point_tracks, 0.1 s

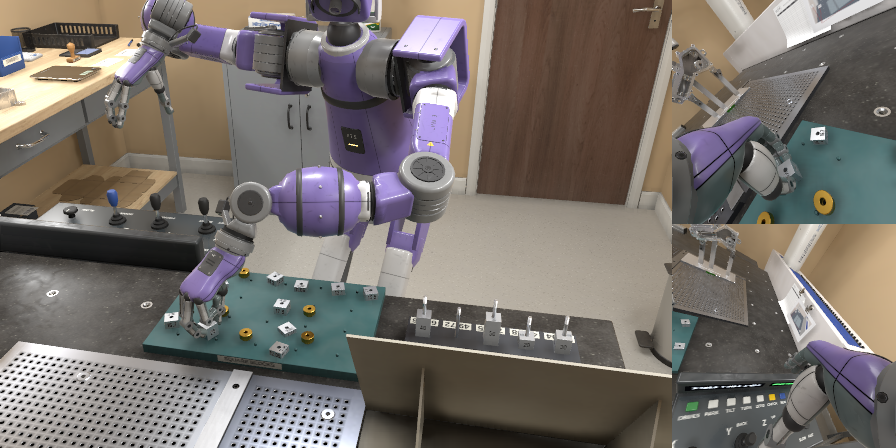R -403 -228 1294, 1 88 48, -73 34 -59, 96, tips 15 -12 123, 21 106 124, 4 106 125, -13 107 122. L -217 168 1047, 2 87 49, 69 -36 62, 19, tips 15 -31 124, 23 -65 125, 6 -65 125, -10 -40 61. Camera 695, -1 -87 -48
0: (133.5, 57.0, 1.237)
1: (167.8, 108.3, 1.329)
2: (117.1, 121.1, 1.260)
3: (0.015, -0.012, 0.123)
4: (0.021, 0.106, 0.124)
5: (0.004, 0.106, 0.125)
6: (-0.013, 0.107, 0.122)
10: (198.3, 262.4, 0.988)
11: (216.6, 316.6, 1.059)
12: (197.5, 327.3, 1.034)
13: (0.015, -0.031, 0.124)
14: (0.023, -0.065, 0.125)
15: (0.006, -0.065, 0.125)
16: (-0.010, -0.040, 0.061)

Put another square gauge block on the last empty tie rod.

0: (133.5, 57.0, 1.237)
1: (167.8, 108.3, 1.329)
2: (117.2, 121.0, 1.260)
10: (199.1, 260.4, 0.986)
11: (213.9, 316.8, 1.052)
12: (201.9, 323.5, 1.037)
13: (0.016, -0.045, 0.120)
14: (0.022, -0.057, 0.123)
15: (0.006, -0.059, 0.122)
16: (-0.010, -0.040, 0.059)
